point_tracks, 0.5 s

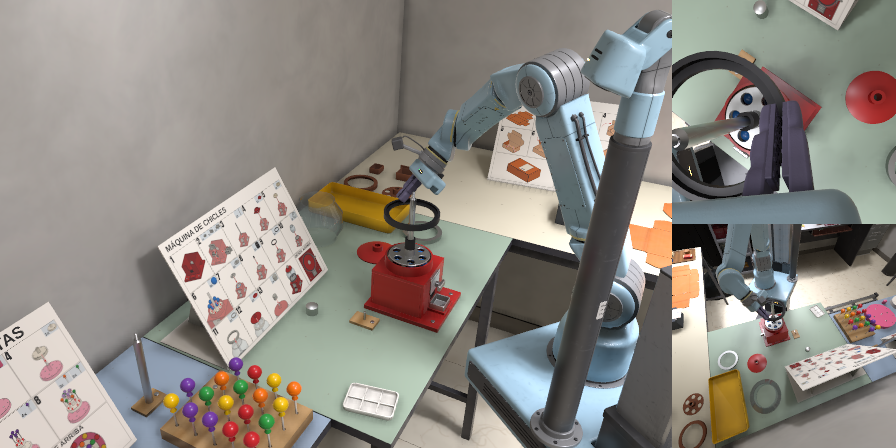R 155 -67 1428, -63 75 23, -27 -48 83, 3. Base. Camera 918, 0 -86 -50
0: (436.5, 153.9, 1.400)
1: (403.9, 196.1, 1.418)
2: (400.3, 191.7, 1.438)
base: (0.000, 0.000, 0.000)

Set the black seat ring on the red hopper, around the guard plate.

0: (433.6, 186.8, 1.442)
1: (401.8, 227.1, 1.461)
2: (398.8, 223.1, 1.478)
